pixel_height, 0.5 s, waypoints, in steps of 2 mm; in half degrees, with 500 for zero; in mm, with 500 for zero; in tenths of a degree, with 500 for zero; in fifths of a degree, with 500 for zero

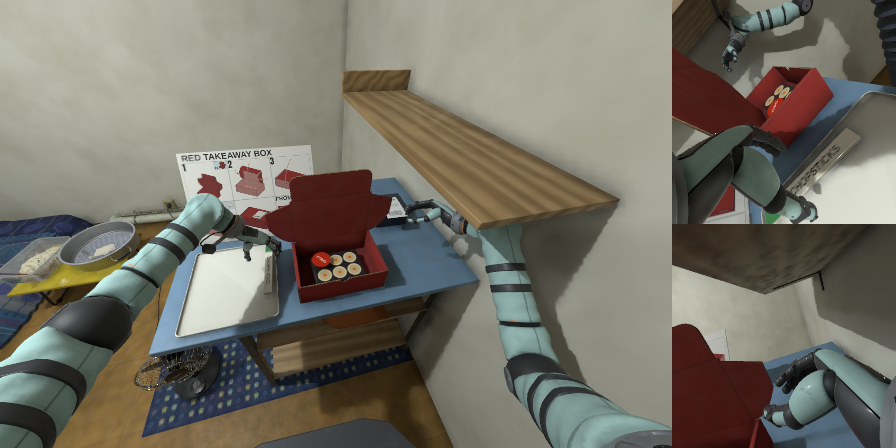R 215 402 479, -90 42 12, 13 0 99, 26, tips 13 20 105, 18 58 106, 4 58 105. L -205 525 424, 0 100 0, -98 0 -20, 70, tips 13 2 104, 18 -81 105, 3 -81 105. Base. Head -11 36. Camera 1386, 1 68 74, 100 -2 0

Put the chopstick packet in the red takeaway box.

R409214492500500500499 L263256426500500500475t500487500i500514500m500513500 B500500500
